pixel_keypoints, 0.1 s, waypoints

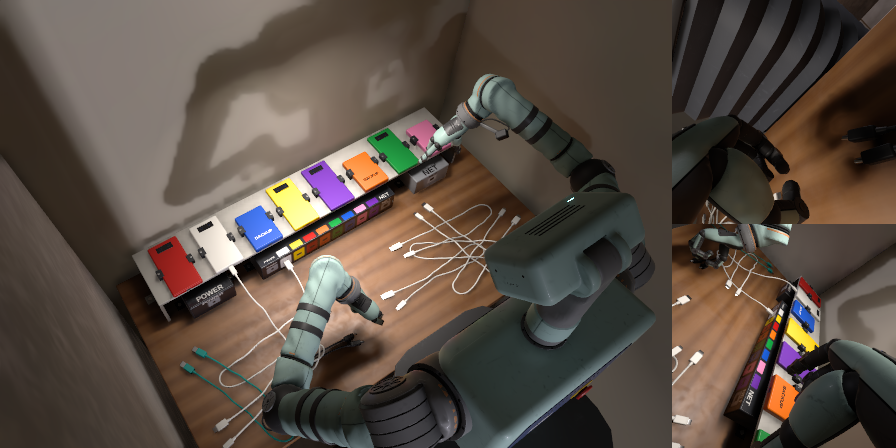R 251 -166 1337, -5 47 88, -94 27 -20, 61, tips 13 -11 103, 13 89 104, 5 37 62. L 77 219 1314, 12 32 94, -86 -45 26, 3, tips 14 -27 91, 15 -50 92, 5 -36 62. Base. Camera 2074, 2 -54 -84

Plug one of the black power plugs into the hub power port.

R613350500615392499587403501t500500500i501500500m500500500 L531631500527641499533643502t500500500i500501500m500500500 B500500500
